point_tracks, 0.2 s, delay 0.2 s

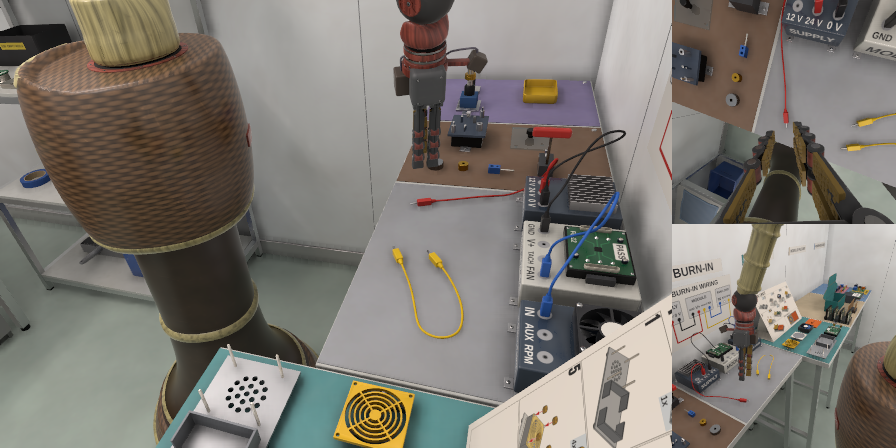R 157 -132 860, 12 67 73, 3 73 -68, 29. Base. Camera 541, -10 -81 -58
0: (423.2, 91.0, 0.772)
1: (420.1, 140.9, 0.877)
2: (424.5, 158.1, 0.844)
base: (0.000, 0.000, 0.000)

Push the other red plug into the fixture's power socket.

0: (412.6, 96.1, 0.821)
1: (406.2, 152.5, 0.910)
2: (411.7, 164.8, 0.871)
